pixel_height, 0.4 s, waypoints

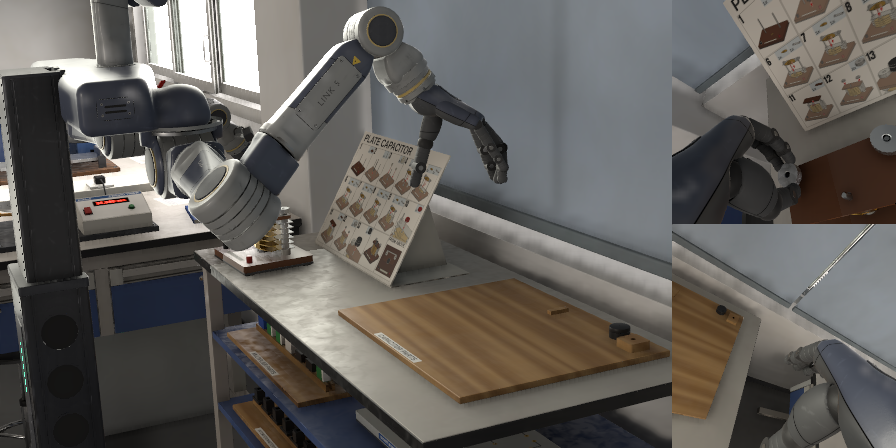R 156 292 1430, 0 100 0, 99 0 15, 96, tips 15 -12 123, 21 106 124, 4 106 125, -13 107 122, -28 104 102. L -195 512 2371, 0 100 -1, -80 -1 -60, 20, tips 15 -30 124, 24 -64 125, 6 -64 125, -10 -43 56, -22 -42 51. Base. Camera 651, -1 24 97, 100 5 0

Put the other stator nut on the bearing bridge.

R454175360t500500500 L263196140500571499485t501483495i499507498m500509496r500500500l501500500 B500500500
